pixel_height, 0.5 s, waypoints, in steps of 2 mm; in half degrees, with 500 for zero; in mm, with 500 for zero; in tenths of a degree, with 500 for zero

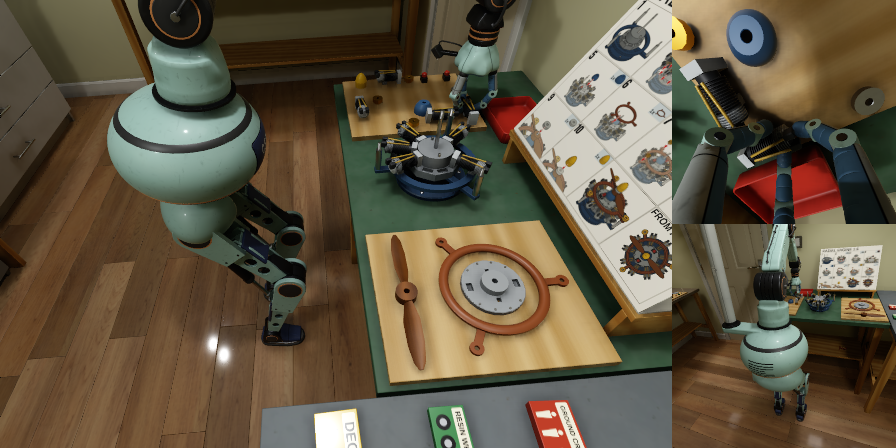R 296 505 834, -1 100 0, 80 1 59, 27, tips 0 -23 146, 17 10 146, -19 11 146. Base. Camera 1342, -3 74 67, 100 4 0

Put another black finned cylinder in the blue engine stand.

R467099424500500500480t500516493i484491492m520489490 B500500500
